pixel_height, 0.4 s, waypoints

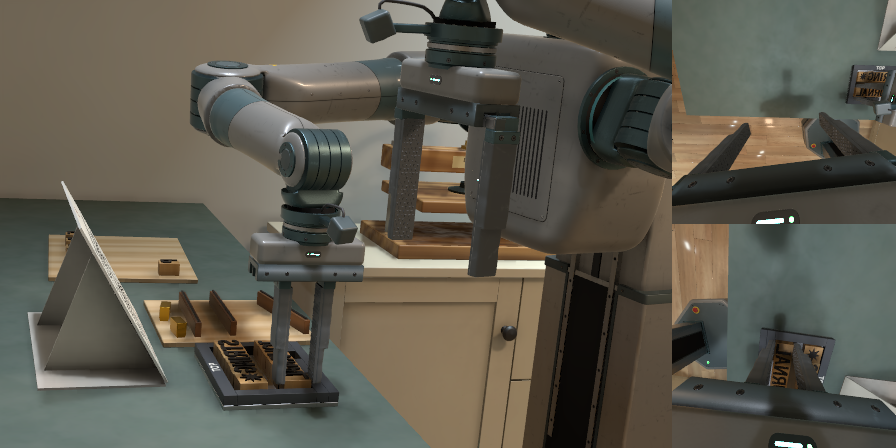R -9 431 1201, 0 100 0, -95 0 -31, 33. L 115 206 954, 0 100 0, -47 0 88, 128. Base. Camera 467, 2 20 98, 100 -9 0

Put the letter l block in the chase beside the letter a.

R296371036500500500515 B500500500
